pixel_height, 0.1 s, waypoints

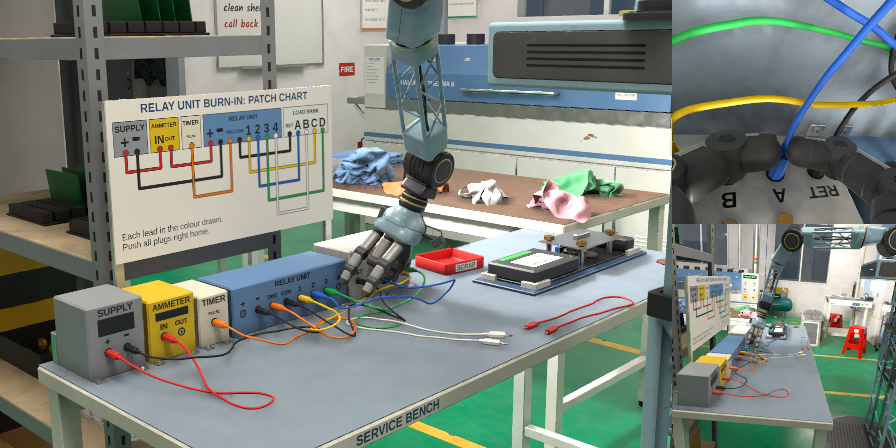R 89 529 1868, -38 93 0, -55 -22 -81, 2, tips 0 -14 157, 30 96 176, 0 11 159, -30 94 177. Base. Camera 571, 0 21 98, 100 1 0

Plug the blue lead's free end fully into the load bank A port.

R378280043500500500498t500514490i500498501m500475484r500500500 B500500500
